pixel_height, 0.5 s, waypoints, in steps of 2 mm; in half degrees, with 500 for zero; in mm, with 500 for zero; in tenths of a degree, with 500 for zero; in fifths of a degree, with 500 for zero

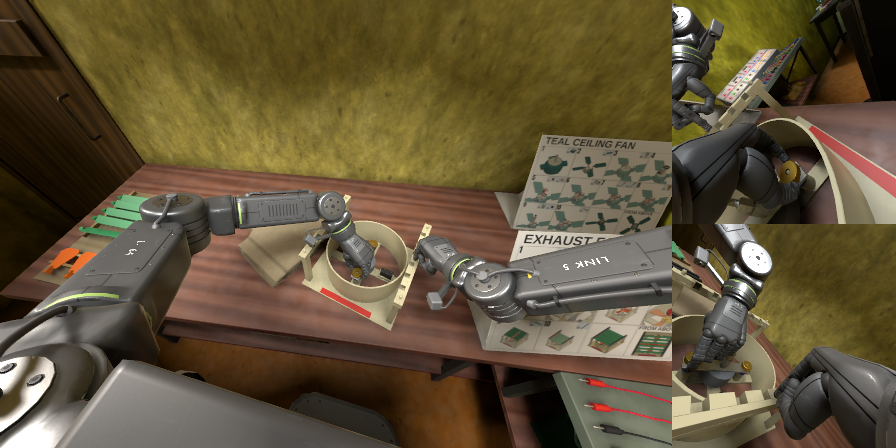R 191 469 303, -10 94 34, -24 -35 91, 0, tips 18 37 68, 14 42 105, 5 37 63, -9 34 55, -19 32 50. L 56 554 317, 5 100 -3, -78 6 63, 14, tips 10 -21 104, 14 -59 105, 5 -37 59, -8 -34 52, -18 -33 47. Base. Head 14 49. Camera 1416, 0 75 66, 100 0 0

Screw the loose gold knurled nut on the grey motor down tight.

R416260469498500499500t500500501i500501499m500500500r500500501l500500501 L356271431500494501504t502504500i500499500m500500504r500500502l500500501 B500500500
